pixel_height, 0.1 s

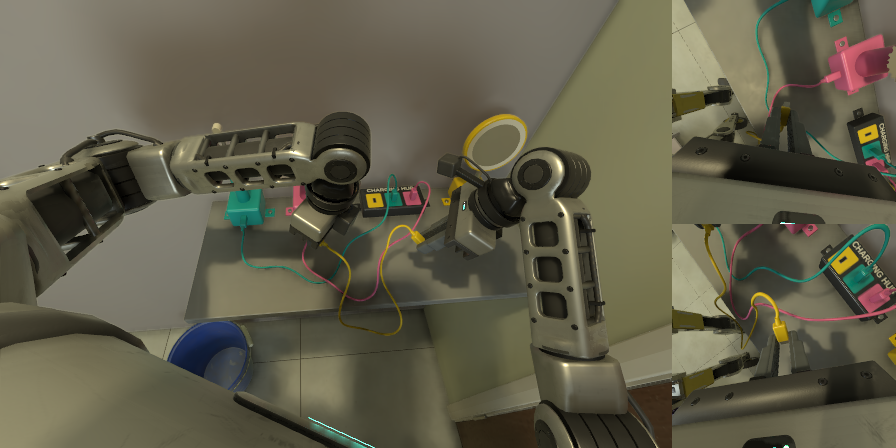R 158 416 283, -44 89 16, 34 0 94, 15. L -32 404 283, -19 98 11, 52 0 86, 11. Base. Camera 514, 0 79 61, 100 0 0

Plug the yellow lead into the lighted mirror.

R423240098501501502485 L316237110500500500489 B500500500
